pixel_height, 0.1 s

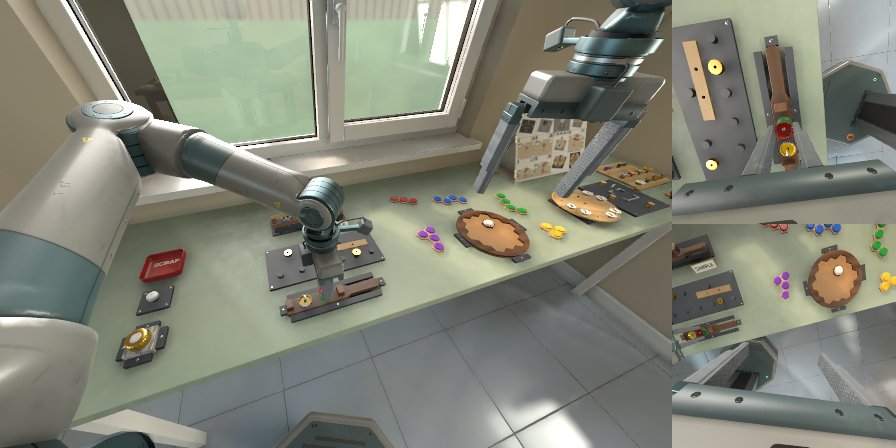R 325 218 334, 0 100 0, 100 0 -9, 128. L -28 487 300, 0 100 0, 31 0 -95, 32. Camera 539, 0 67 74, 100 0 0

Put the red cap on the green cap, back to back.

R521186321500500500500 L324291035500500499496
